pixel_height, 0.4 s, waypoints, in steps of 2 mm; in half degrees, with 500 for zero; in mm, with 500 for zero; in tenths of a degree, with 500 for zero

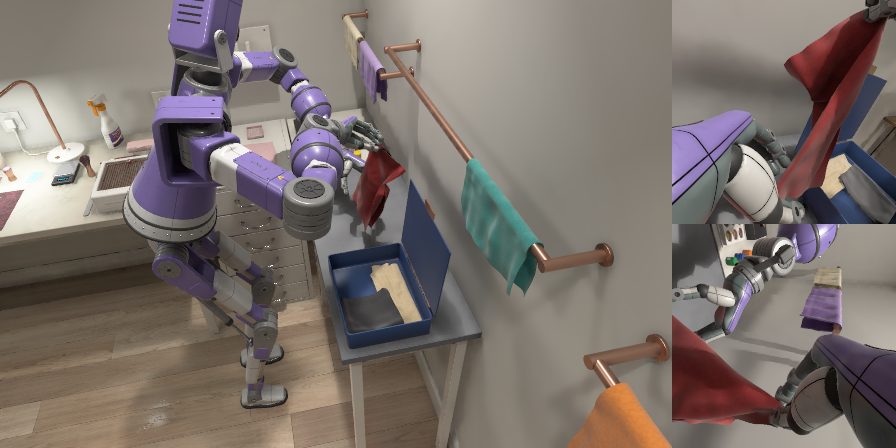R 60 684 1104, 84 53 7, -8 0 100, 0, tips 15 37 125, 21 50 125, 4 48 126, -12 47 122. L 6 875 1156, -11 57 -81, -99 -1 13, 40, tips 15 -19 125, 21 -74 125, 4 -74 125, -12 -75 122. Base. Camera 1757, -4 65 76, 100 6 0

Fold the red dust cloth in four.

R373145537500500500501t501513496i500492497m500496499r500500500 L355191441500500500497t500497500i500502500m500502500r500502500 B500500500
